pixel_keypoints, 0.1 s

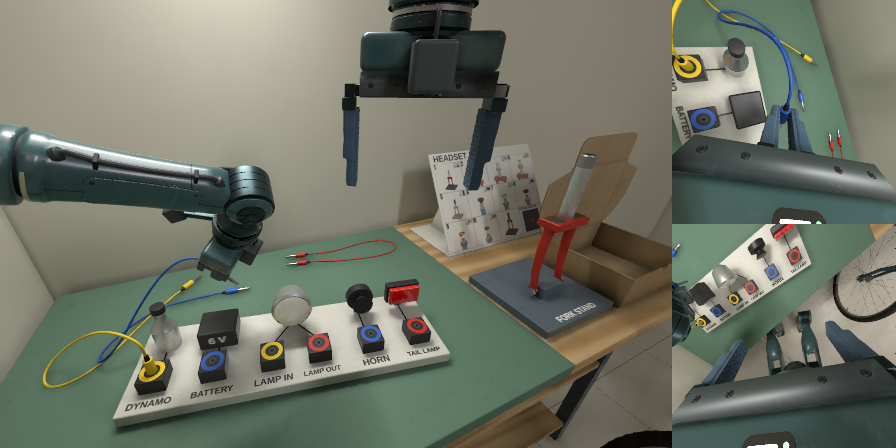R 77 -51 296, 0 89 45, 99 5 -9, 110. L -208 81 521, -45 57 69, 21 -68 70, 12. Base. Head 6 27. Camera 461, 0 -89 -45

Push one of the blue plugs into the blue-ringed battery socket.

R591218500 L405545419384575426376589441 B500500500
